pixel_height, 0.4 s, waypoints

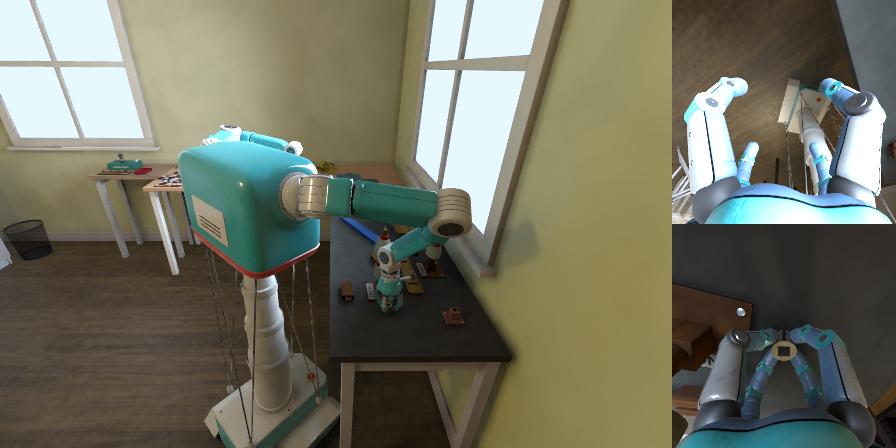R 185 738 820, 2 100 0, -49 1 -87, 21, tips 0 -18 123, 18 0 123, 0 16 123, -16 0 123. L -190 541 1376, 0 100 1, 97 0 25, 99, tips 0 56 123, 57 0 123, 0 -56 123, -56 0 123. Base. Camera 754, 0 45 89, 100 -1 0

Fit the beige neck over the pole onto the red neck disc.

R389299046500495500484t500516491i475500485m500478487r524500486 L295193213500500500501t500500500i500500500m500500500r500500500 B500500500
